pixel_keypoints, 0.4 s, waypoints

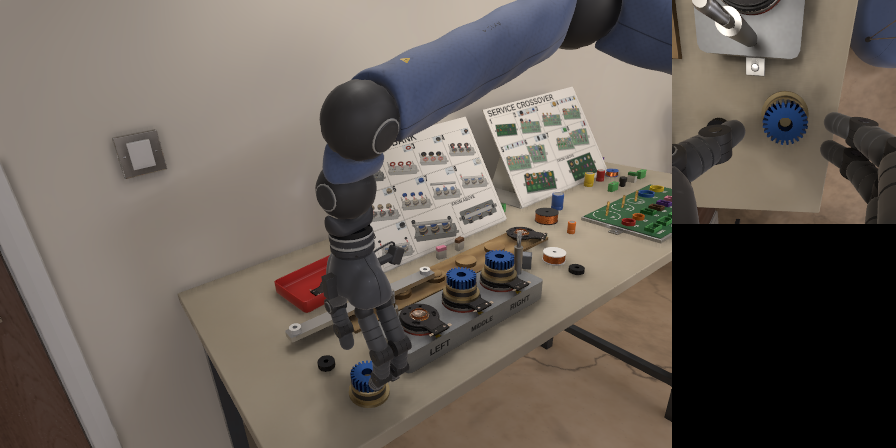R 43 196 663, 11 91 40, 52 28 -80, 76, tips 0 -50 176, 15 48 178, -15 49 178. Base. Camera 1382, -11 -91 -40

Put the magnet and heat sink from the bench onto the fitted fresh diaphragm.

R523630528515704518547750535t500507500i500493500m500493500 B500500500
